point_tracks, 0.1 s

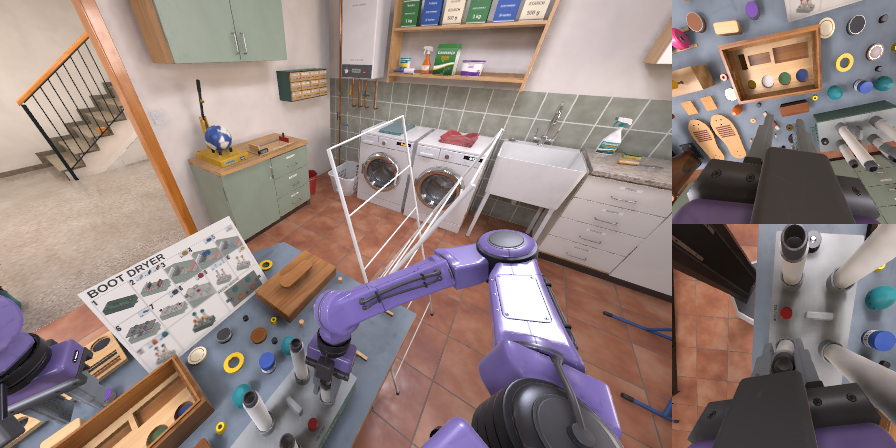R -22 367 521, -12 95 30, -93 -21 29, 28. L -405 285 371, 0 80 60, 86 -30 40, 30. Base. Camera 744, 0 -80 -59
0: (331.6, 345.3, 0.485)
1: (335.4, 392.2, 0.514)
2: (315.3, 383.3, 0.528)
10: (18.7, 370.9, 0.299)
11: (99.7, 393.5, 0.381)
12: (58.8, 412.7, 0.360)
base: (0.000, 0.000, 0.000)

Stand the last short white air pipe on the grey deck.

0: (331.5, 345.7, 0.486)
1: (333.2, 391.5, 0.517)
2: (317.4, 384.4, 0.528)
10: (19.2, 370.5, 0.300)
11: (99.9, 393.2, 0.381)
12: (59.1, 412.3, 0.361)
